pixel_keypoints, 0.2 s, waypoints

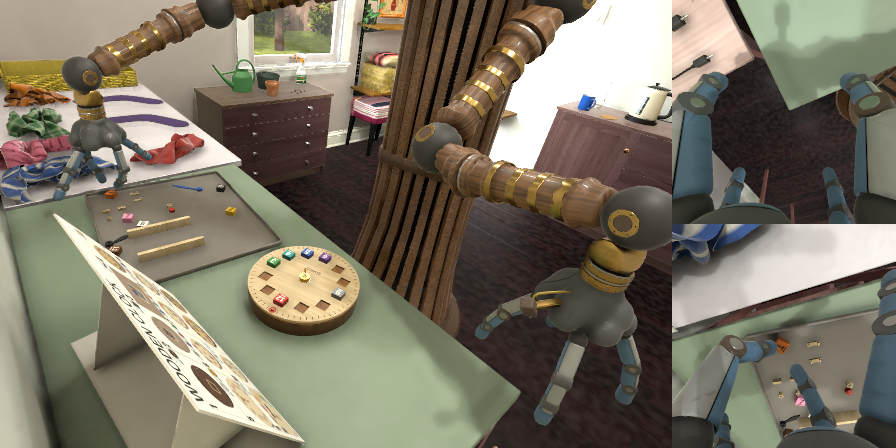R -639 -125 1069, -9 84 54, 93 27 -25, 35, tips 0 -27 179, 146 0 157, 0 27 179, -146 0 157. L 357 228 633, -10 83 54, -86 -34 37, 195, tips 0 110 179, 110 0 179, 0 -110 179, -110 0 179. Base. Camera 603, 10 -83 -54

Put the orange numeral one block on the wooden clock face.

R263372501265428502282437500t500500500i500500500m500500500r500500500 L743625500 B500500500
